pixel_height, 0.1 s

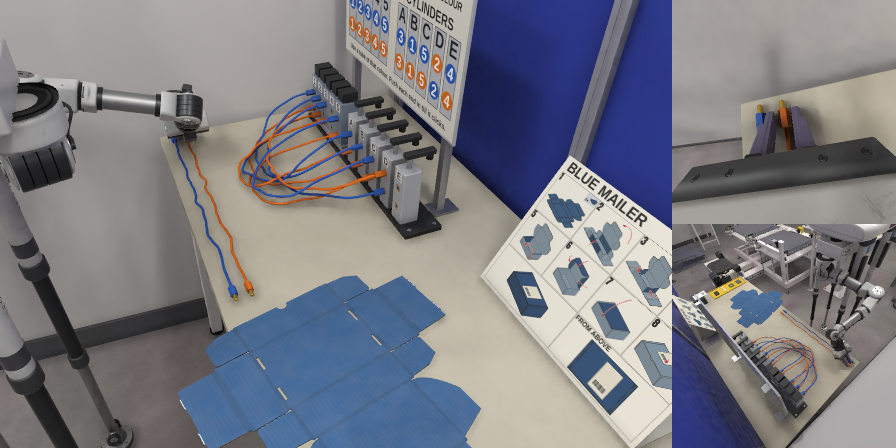R -424 830 1417, -29 70 65, 92 1 39, 22. Base. Camera 847, 0 63 78, 100 0 0

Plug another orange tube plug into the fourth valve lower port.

R184134017501500500478
